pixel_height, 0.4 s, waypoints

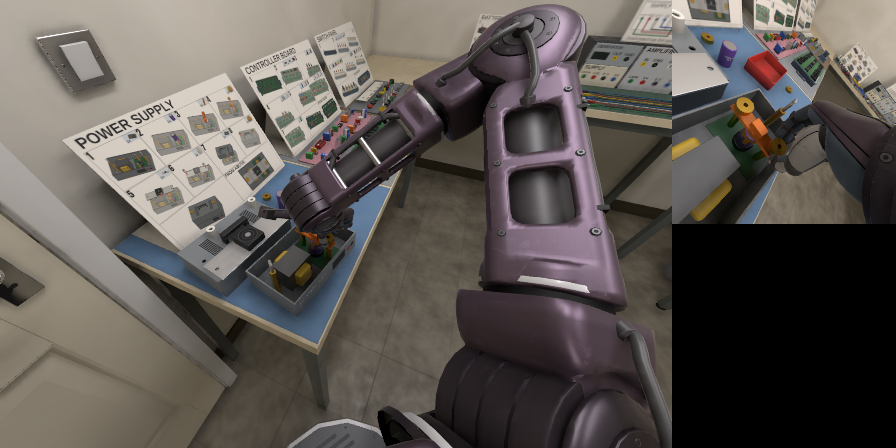R -16 396 350, 0 100 0, 30 0 96, 25, tips 13 21 104, 20 58 105, 5 59 105, -8 34 56, -18 33 50. Base. Head -31 46. Camera 483, 0 72 70, 100 0 0

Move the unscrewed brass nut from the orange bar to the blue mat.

R328236086500498500492t500502500i500496500m500496500r500500499l500500500 B500500500
